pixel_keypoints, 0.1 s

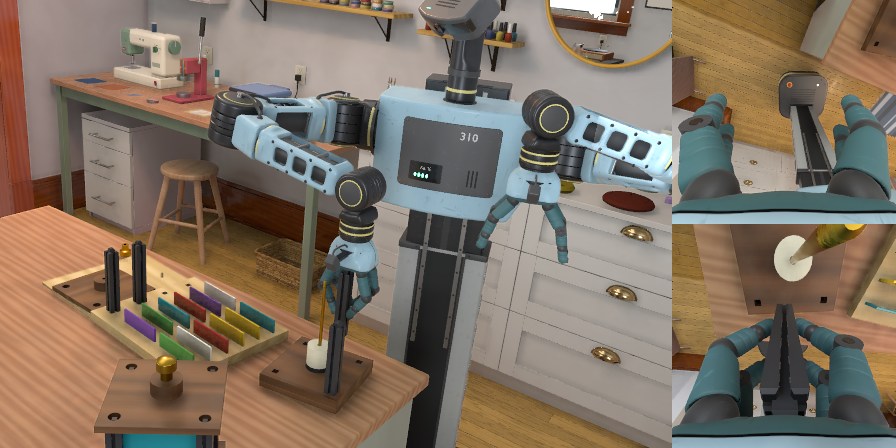R 21 145 1266, -9 93 37, -87 -25 41, 13, tips 19 -14 130, 19 15 131, -19 5 128, -19 -5 128. L 311 33 1182, -8 93 36, -96 -17 24, 112, tips 19 66 131, 19 -66 131, -19 -66 131, -19 66 131. Base. Camera 712, 8 -93 -36

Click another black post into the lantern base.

R536547492534642493524637489t500515493i500477489m500483490r500517490 L697426500645518500725539500 B500500500
